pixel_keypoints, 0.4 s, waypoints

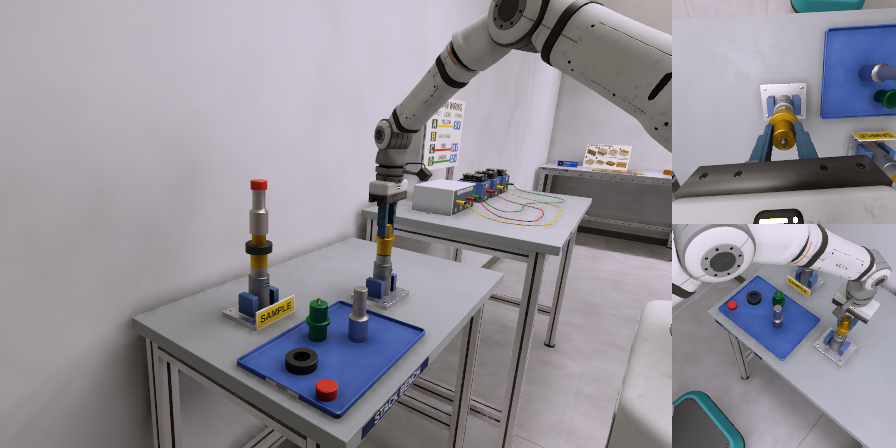R 119 15 965, -5 97 24, -55 18 -82, 29. Base. Camera 417, 5 -97 -24

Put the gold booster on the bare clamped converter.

R551433501551506486546508514
